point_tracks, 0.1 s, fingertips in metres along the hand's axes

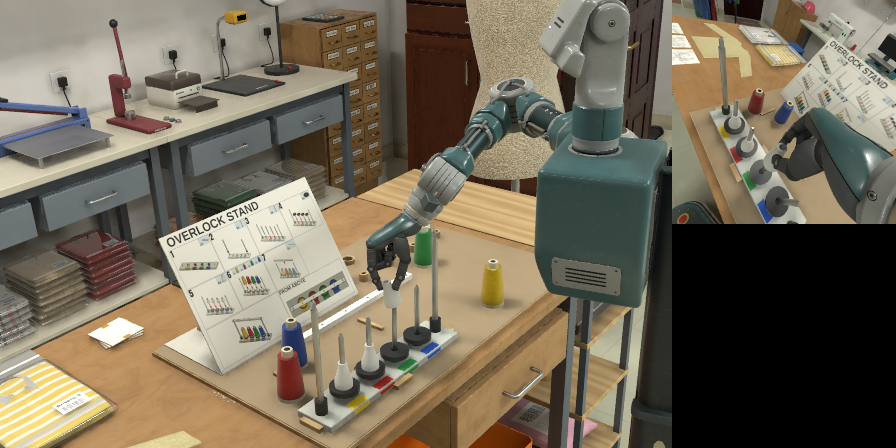R 98 114 1572, 3 99 17, -99 0 16, 6, tips 17 31 124, 16 60 126, 7 45 63, -10 42 56, -22 42 51. Base. Camera 941, -6 -91 -40
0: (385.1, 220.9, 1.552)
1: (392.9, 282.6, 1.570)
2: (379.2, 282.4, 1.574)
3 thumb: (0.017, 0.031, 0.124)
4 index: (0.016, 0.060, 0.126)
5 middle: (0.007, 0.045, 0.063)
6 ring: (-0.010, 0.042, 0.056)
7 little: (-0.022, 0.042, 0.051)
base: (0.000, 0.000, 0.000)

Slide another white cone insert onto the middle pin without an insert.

0: (387.1, 239.8, 1.567)
1: (393.4, 300.7, 1.585)
2: (383.1, 300.5, 1.589)
3 thumb: (0.016, 0.044, 0.120)
4 index: (0.018, 0.044, 0.120)
6 ring: (-0.010, 0.043, 0.056)
